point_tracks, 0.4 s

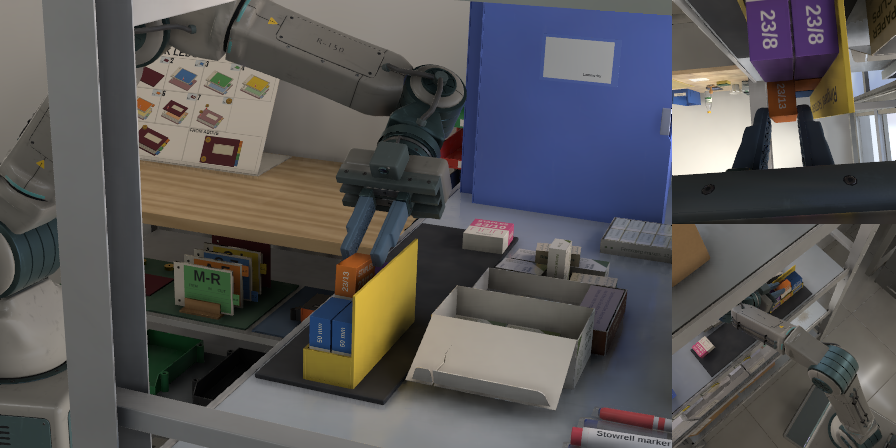R 29 26 1137, -35 73 -59, 92 14 -37, 22. Base. Camera 498, 2 -95 -33
0: (400.5, 166.3, 1.208)
1: (344.8, 245.8, 1.144)
2: (382.8, 251.8, 1.129)
base: (0.000, 0.000, 0.000)

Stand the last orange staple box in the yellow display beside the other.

0: (400.9, 171.1, 1.212)
1: (347.5, 251.5, 1.149)
2: (381.6, 256.9, 1.135)
